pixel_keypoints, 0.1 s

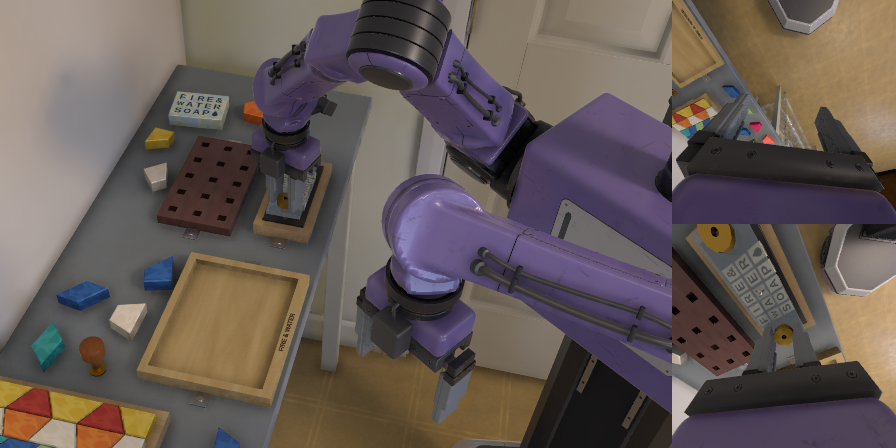R -79 -43 1309, -5 70 71, 86 39 -33, 26. L 70 149 833, -5 70 71, 68 55 -49, 94. Camera 973, 5 -70 -71

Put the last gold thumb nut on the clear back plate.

R449371501447453500451465502 L583605500611775500529668500
